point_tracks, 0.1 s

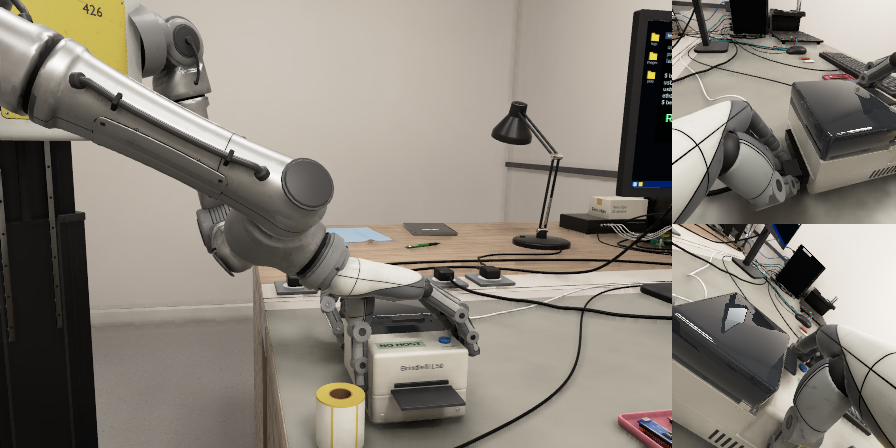R 86 157 603, 29 94 15, 94 -31 15, 104, tips 9 -12 132, 24 120 132, 6 113 134, -12 116 130. L 32 166 749, 13 88 -46, -98 3 -22, 8, tips 16 -33 134, 17 -66 135, 7 -49 68, -11 -46 60. Camera 1063, 1 -99 -16
0: (381.0, 261.9, 0.585)
1: (359.9, 377.6, 0.594)
2: (457.8, 340.1, 0.612)
3: (0.009, -0.012, 0.132)
4: (0.024, 0.120, 0.132)
5: (0.006, 0.113, 0.134)
6: (-0.012, 0.116, 0.130)
10: (346.1, 261.8, 0.803)
11: (347.8, 339.0, 0.746)
12: (366.9, 337.5, 0.752)
13: (0.016, -0.033, 0.134)
14: (0.017, -0.066, 0.135)
15: (0.007, -0.049, 0.068)
16: (-0.011, -0.046, 0.060)

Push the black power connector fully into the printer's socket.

0: (381.2, 264.9, 0.584)
1: (362.7, 379.6, 0.594)
2: (455.7, 343.9, 0.612)
3: (0.011, 0.038, 0.134)
4: (0.024, 0.088, 0.139)
5: (0.007, 0.101, 0.135)
6: (-0.011, 0.108, 0.132)
10: (345.4, 261.3, 0.804)
11: (350.0, 337.9, 0.747)
12: (363.4, 336.9, 0.751)
13: (0.022, -0.076, 0.113)
14: (0.025, -0.027, 0.114)
